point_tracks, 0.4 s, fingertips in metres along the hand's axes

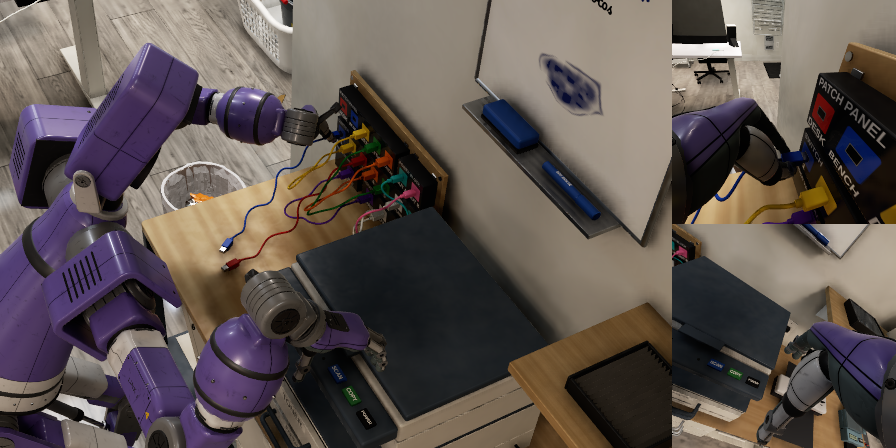R 0 207 1510, -4 70 71, 92 -24 30, 96, tips 15 -12 123, 21 106 124, 4 106 125, -13 107 122. L -16 -205 2329, 50 37 78, 47 64 -61, 4, tips 15 -33 124, 16 -58 126, 7 -45 63, -10 -43 56. Base. Camera 1675, 4 -70 -71
0: (338.9, 310.6, 1.425)
1: (298.5, 374.0, 1.493)
2: (370.7, 351.7, 1.527)
3 thumb: (0.015, -0.012, 0.123)
4 index: (0.021, 0.106, 0.124)
5 middle: (0.004, 0.106, 0.125)
6 ring: (-0.013, 0.107, 0.122)
10: (300.3, 109.1, 2.235)
11: (330.4, 136.4, 2.321)
12: (325.5, 130.4, 2.336)
13 thumb: (0.015, -0.033, 0.124)
14 index: (0.016, -0.058, 0.126)
15 middle: (0.007, -0.045, 0.063)
16 ring: (-0.010, -0.043, 0.056)
base: (0.000, 0.000, 0.000)

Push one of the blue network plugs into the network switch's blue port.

0: (339.2, 310.6, 1.425)
1: (298.8, 373.9, 1.493)
2: (371.0, 351.7, 1.528)
10: (300.6, 109.3, 2.235)
11: (330.4, 136.1, 2.323)
12: (326.3, 131.0, 2.335)
13 thumb: (0.020, -0.067, 0.107)
14 index: (0.022, -0.024, 0.106)
